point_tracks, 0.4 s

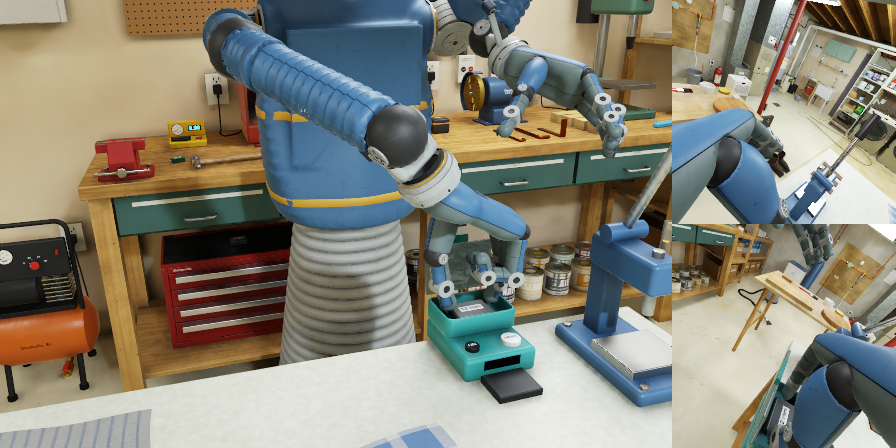R 217 112 939, 2 92 38, 96 -13 25, 30, tips 26 36 198, 27 114 200, 11 70 119, -18 65 106. L 400 -170 1046, -21 83 -51, -96 -9 25, 154, tips 26 17 196, 37 -167 199, 7 -168 200, -22 -169 194. Camera 537, -3 -93 -36
0: (474.6, 223.5, 0.893)
1: (455.5, 294.7, 0.933)
2: (483.2, 289.9, 0.945)
3: (0.026, 0.036, 0.198)
4: (0.027, 0.114, 0.200)
5: (0.011, 0.070, 0.119)
6: (-0.018, 0.065, 0.106)
10: (558.6, 81.2, 1.108)
11: (507.6, 126.2, 1.068)
12: (610.1, 130.7, 1.024)
13: (0.026, 0.017, 0.196)
14: (0.037, -0.167, 0.199)
15: (0.007, -0.168, 0.200)
16: (-0.022, -0.169, 0.194)

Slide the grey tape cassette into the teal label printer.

0: (473.7, 206.5, 0.888)
1: (456.0, 279.9, 0.924)
2: (483.5, 275.3, 0.936)
4: (0.027, 0.112, 0.200)
5: (0.010, 0.070, 0.120)
6: (-0.018, 0.065, 0.107)
10: (558.6, 81.3, 1.107)
11: (507.6, 126.3, 1.068)
12: (610.1, 130.6, 1.024)
